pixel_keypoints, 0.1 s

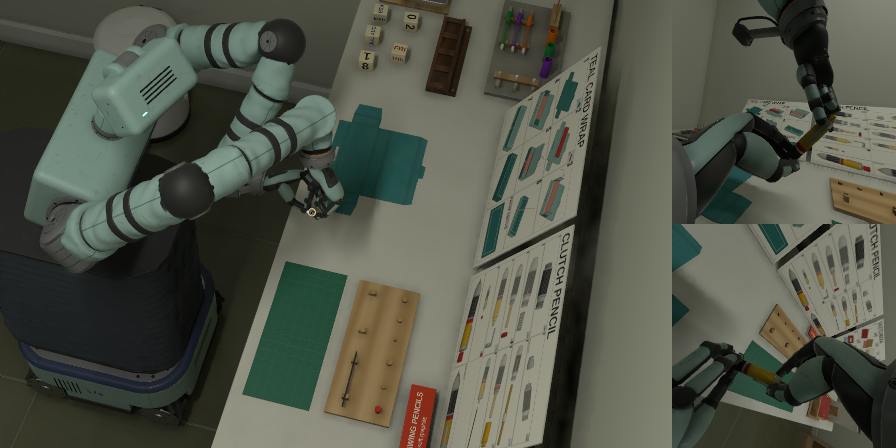R -42 -25 1917, -46 60 65, 76 65 -7, 5, tips 13 26 105, 13 50 105, 6 37 56. L -39 -32 1981, 65 76 -2, -75 65 15, 10, tips 12 -28 104, 17 -50 105, 3 -51 104. Base. Camera 1777, 2 -53 -84

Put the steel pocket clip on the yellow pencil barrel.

R506419500471472500483486500t500498500i500501500m500500500 L440405500476479500483469500t503478491i500515494m501508496 B500500500
